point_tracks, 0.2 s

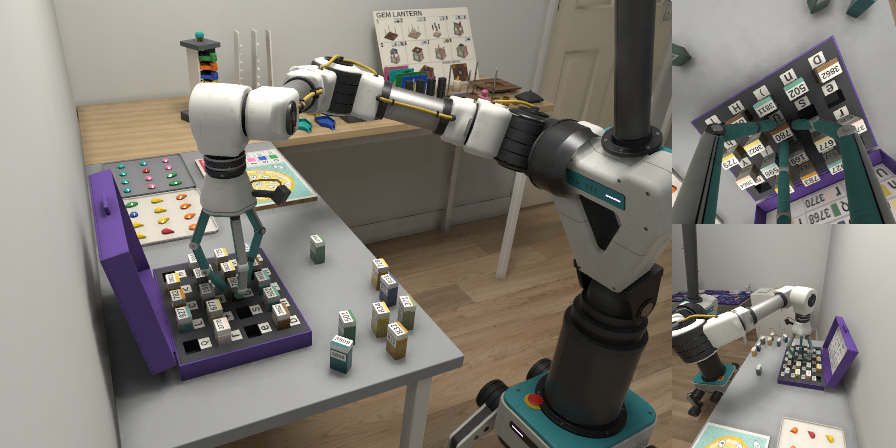R -164 100 913, -2 87 49, -58 39 -71, 28, tips 0 -20 199, 17 10 199, -18 10 199. Base. Camera 594, 3 -87 -49
0: (229.1, 219.7, 0.854)
1: (244.7, 277.4, 0.930)
2: (223.9, 291.0, 0.896)
3: (0.000, -0.020, 0.199)
4: (0.017, 0.010, 0.199)
5: (-0.018, 0.010, 0.199)
base: (0.000, 0.000, 0.000)

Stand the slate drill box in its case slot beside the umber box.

0: (232.8, 204.3, 0.842)
1: (248.6, 263.7, 0.918)
2: (226.8, 277.5, 0.883)
3: (0.000, -0.021, 0.200)
4: (0.018, 0.010, 0.199)
5: (-0.018, 0.010, 0.200)
